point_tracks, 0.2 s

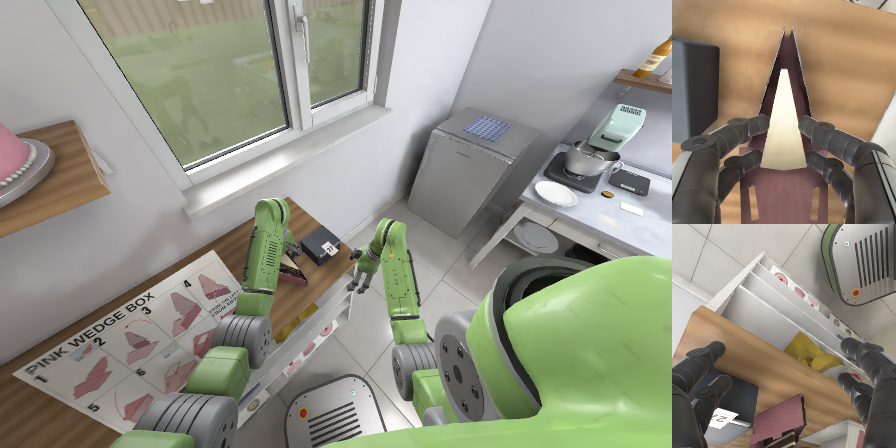R 70 175 793, -31 58 75, -11 76 -64, 105, tips 18 -61 147, 18 60 147, -18 60 147, -18 -61 147. L -186 126 805, -5 62 79, -58 62 -53, 23, tips 18 19 146, 18 -20 146, -18 -28 146, -18 29 146. Base. Camera 1661, 0 -64 -77
0: (369.2, 256.6, 0.703)
1: (355.7, 257.4, 0.833)
2: (353.8, 289.3, 0.754)
3: (0.018, -0.061, 0.147)
4: (0.018, 0.060, 0.147)
5: (-0.018, 0.060, 0.147)
6: (-0.018, -0.061, 0.147)
10: (278.3, 239.3, 0.711)
11: (278.8, 262.2, 0.794)
12: (287.3, 253.8, 0.816)
13: (0.018, 0.019, 0.146)
14: (0.018, -0.020, 0.146)
15: (-0.018, -0.028, 0.146)
16: (-0.018, 0.029, 0.146)
base: (0.000, 0.000, 0.000)

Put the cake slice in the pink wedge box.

0: (369.3, 256.7, 0.703)
1: (355.8, 257.4, 0.833)
2: (353.9, 289.4, 0.753)
5: (-0.018, 0.061, 0.147)
10: (278.6, 242.3, 0.725)
11: (280.5, 262.9, 0.812)
12: (286.0, 257.5, 0.827)
13: (0.018, 0.015, 0.144)
14: (0.018, -0.014, 0.144)
15: (-0.018, -0.023, 0.145)
16: (-0.018, 0.024, 0.145)
